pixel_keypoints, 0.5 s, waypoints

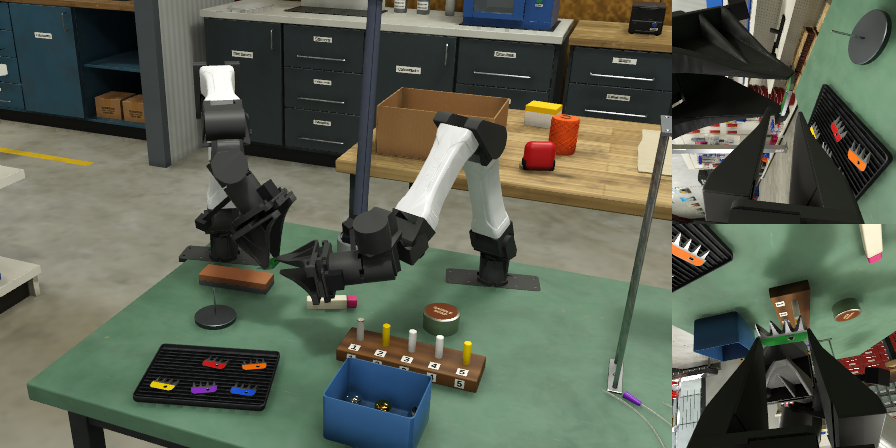R -120 59 1288, 57 80 15, 34 -41 85, 41. L -90 71 1276, -98 13 16, 18 91 38, 24. Camera 742, 1 -91 -40

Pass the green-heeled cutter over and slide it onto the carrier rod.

R392467500426559502438538498 L507550502444577504439545504
